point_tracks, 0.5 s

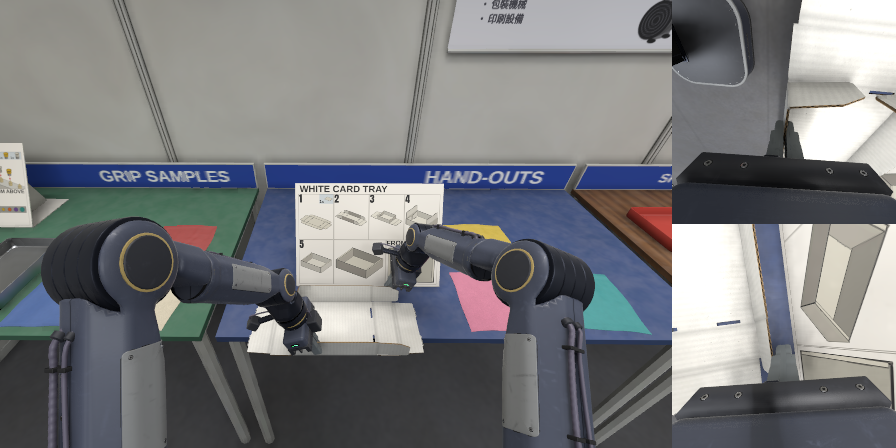R 150 175 887, -25 63 73, 5 -75 66, 0. L -46 290 736, 34 75 57, 0 -61 80, 2. Base. Camera 1510, 0 -80 -61
0: (405.5, 261.8, 0.799)
1: (388.0, 287.7, 0.881)
2: (387.6, 281.5, 0.894)
10: (294.2, 317.0, 0.667)
11: (315.8, 342.1, 0.744)
12: (315.4, 350.8, 0.727)
base: (0.000, 0.000, 0.000)

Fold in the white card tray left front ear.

0: (406.7, 265.1, 0.791)
1: (389.1, 291.8, 0.871)
2: (388.6, 285.5, 0.884)
10: (294.2, 316.9, 0.667)
11: (315.8, 342.6, 0.743)
12: (315.3, 350.4, 0.727)
